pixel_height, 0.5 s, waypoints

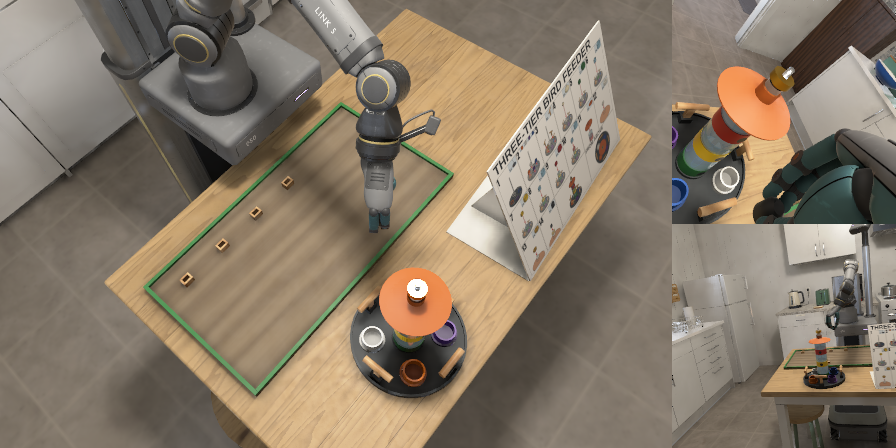R 23 749 409, -1 100 1, -16 1 -99, 11, tips 12 27 104, 20 50 106, 5 51 105. Base. Camera 1001, -6 88 47, 100 7 0

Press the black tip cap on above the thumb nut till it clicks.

R416267318499449500489t501509498i499494498m500497498 B500500500
